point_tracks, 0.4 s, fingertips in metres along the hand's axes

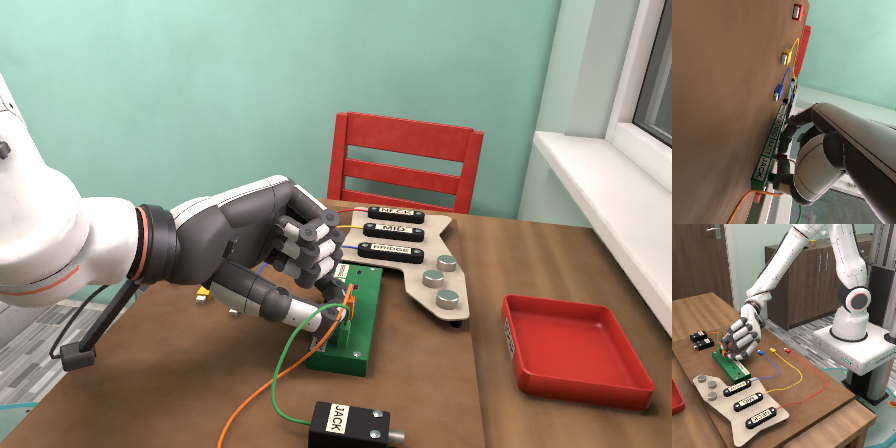R 16 81 546, 89 45 8, 15 -45 88, 0, tips 23 51 154, 33 78 157, 9 64 89, -15 60 80, -31 59 73. Base. Camera 1106, 6 -92 -40
0: (242.6, 250.4, 0.536)
1: (349.8, 310.6, 0.537)
2: (352.4, 298.9, 0.555)
3 thumb: (0.023, 0.051, 0.154)
4 index: (0.033, 0.078, 0.157)
5 middle: (0.009, 0.064, 0.089)
6 ring: (-0.015, 0.060, 0.080)
7 little: (-0.031, 0.059, 0.073)
base: (0.000, 0.000, 0.000)

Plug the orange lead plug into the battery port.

0: (242.9, 252.8, 0.537)
1: (349.9, 313.0, 0.538)
2: (352.5, 301.1, 0.556)
3 thumb: (0.026, 0.067, 0.147)
4 index: (0.029, 0.062, 0.148)
6 ring: (-0.015, 0.062, 0.079)
7 little: (-0.030, 0.059, 0.072)
